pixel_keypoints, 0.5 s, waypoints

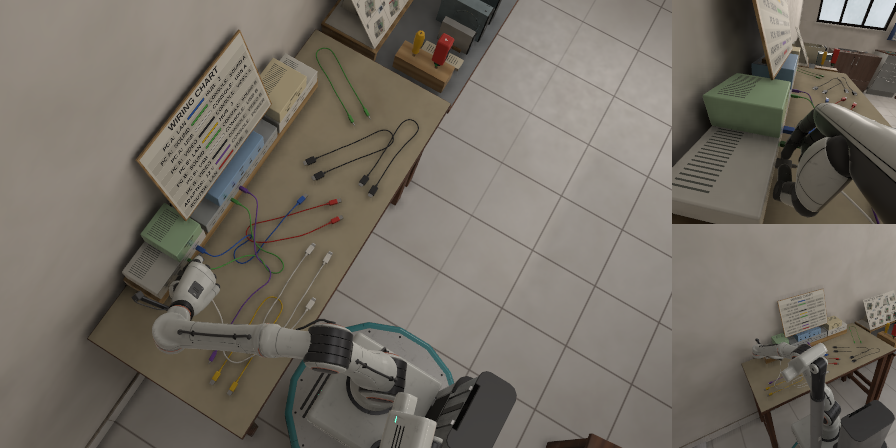R -429 141 1951, -38 -5 92, 63 -75 22, 1, tips 21 50 154, 26 81 158, 9 64 89, -14 61 80, -31 59 73. Base. Camera 1973, 6 -33 -94

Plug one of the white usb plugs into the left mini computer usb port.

R351581500343573501346568500t509530483i506471479m500499500r499500500l500500501 B500500500
